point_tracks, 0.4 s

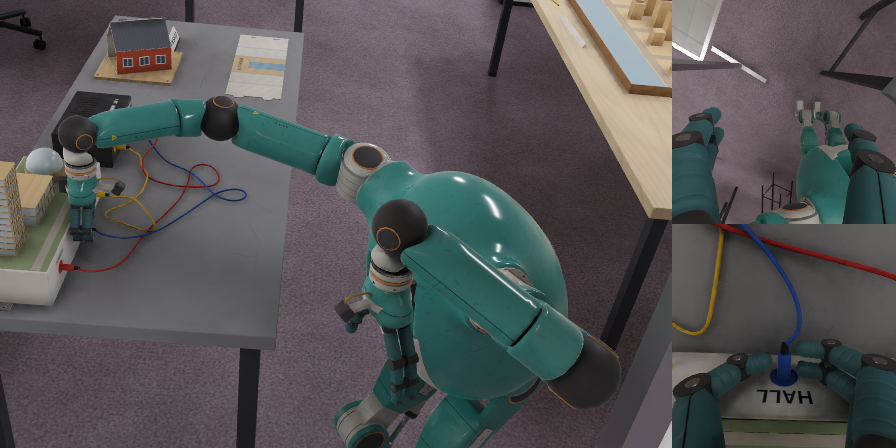R -519 17 1691, -10 81 58, 8 59 -80, 22, tips 0 -20 130, 12 19 130, -12 19 131. L 60 193 1177, -10 81 58, -48 -55 69, 126, tips 0 75 145, 12 -74 147, -12 -74 147. Base. Camera 1951, 10 -81 -58
0: (81.7, 183.0, 1.621)
1: (88.3, 225.0, 1.708)
2: (84.9, 237.0, 1.674)
3: (0.000, -0.020, 0.130)
4: (0.012, 0.019, 0.130)
5: (-0.012, 0.019, 0.131)
10: (387.0, 293.2, 1.108)
11: (351.4, 324.2, 1.228)
12: (402.9, 390.5, 1.127)
13: (0.000, 0.075, 0.145)
14: (0.012, -0.074, 0.147)
15: (-0.012, -0.074, 0.147)
base: (0.000, 0.000, 0.000)

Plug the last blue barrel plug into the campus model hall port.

0: (88.7, 172.9, 1.608)
1: (95.6, 213.6, 1.701)
2: (91.1, 230.0, 1.655)
3: (0.000, -0.032, 0.129)
4: (0.012, 0.031, 0.130)
5: (-0.012, 0.030, 0.131)
10: (386.9, 293.2, 1.108)
11: (351.4, 324.2, 1.228)
12: (402.9, 390.5, 1.127)
